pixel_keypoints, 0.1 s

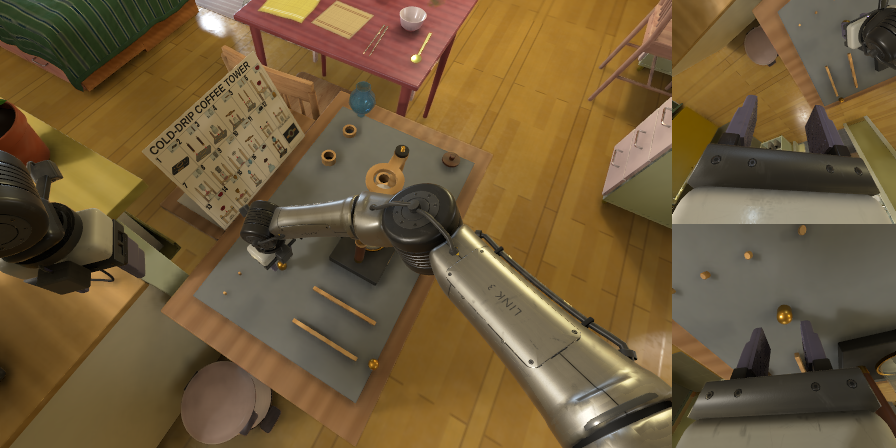R -142 79 804, 1 45 89, 63 -69 34, 40. L -301 60 437, 0 45 89, 96 -25 13, 61. Base. Head -15 63. Camera 834, 0 -45 -89

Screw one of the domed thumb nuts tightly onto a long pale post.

R434521524435563522451538521 L200507500 B500500500 E501500
